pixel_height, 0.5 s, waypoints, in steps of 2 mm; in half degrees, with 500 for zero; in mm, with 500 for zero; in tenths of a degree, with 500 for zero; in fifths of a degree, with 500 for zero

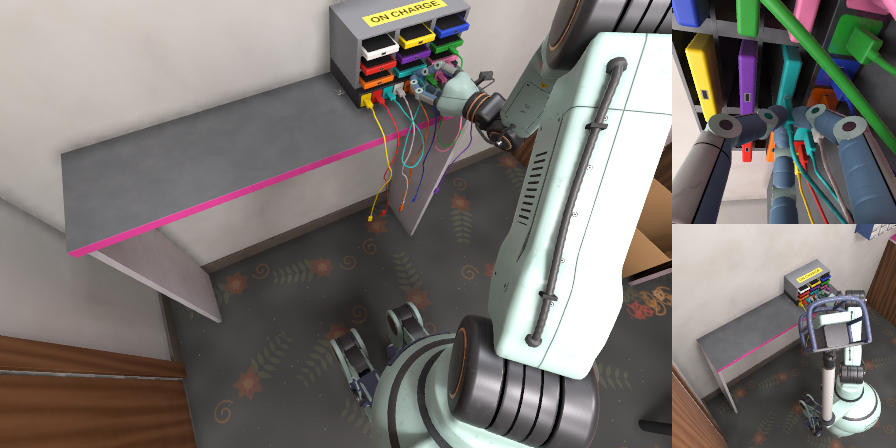R 200 471 649, -61 13 78, -21 92 -32, 4, tips 0 -5 145, 7 11 146, -10 6 147. Base. Head -25 62. Camera 1389, 0 88 47, 100 0 0

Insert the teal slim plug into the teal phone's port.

R417074459500500500496t500514491i488484491m509494495 B500500500 E501499
